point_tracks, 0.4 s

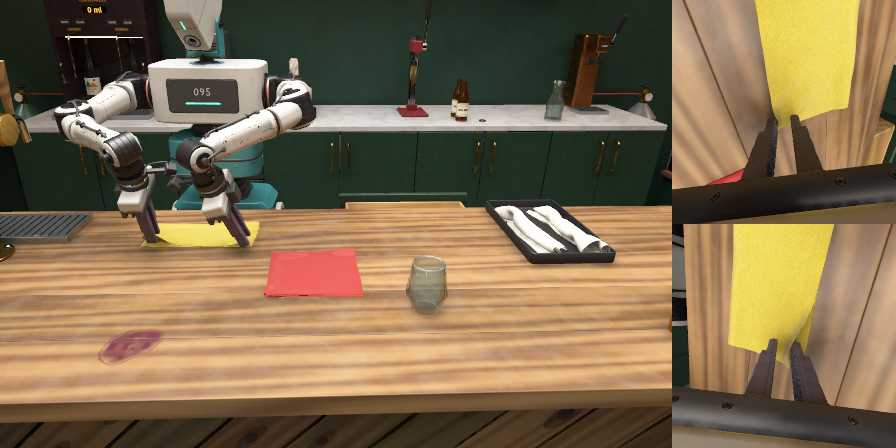R -452 24 1216, -3 70 72, 4 72 -70, 20. L -225 31 1203, 26 66 70, -4 -72 69, 20. Base. Camera 1463, 1 -91 -40
0: (139.0, 197.1, 1.130)
1: (153.4, 227.1, 1.230)
2: (149.8, 238.9, 1.202)
10: (222.0, 201.8, 1.119)
11: (243.4, 230.0, 1.217)
12: (242.0, 242.0, 1.190)
base: (0.000, 0.000, 0.000)

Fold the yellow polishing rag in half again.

0: (137.7, 197.6, 1.122)
1: (152.3, 228.4, 1.221)
2: (148.6, 240.2, 1.192)
10: (221.8, 201.1, 1.113)
11: (242.6, 230.6, 1.210)
12: (241.0, 242.4, 1.181)
